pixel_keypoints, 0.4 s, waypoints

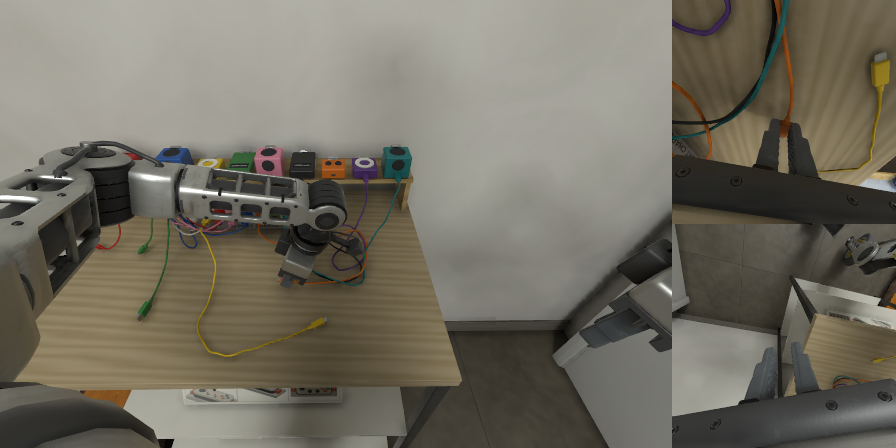R 300 119 330, -8 62 78, -90 30 -33, 19. L -94 106 583, -37 64 67, -18 65 -73, 11. Base. Head 25 42. Camera 503, 0 -74 -67

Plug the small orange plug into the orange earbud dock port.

R870580498 L474472381455534433462525416 B500500500
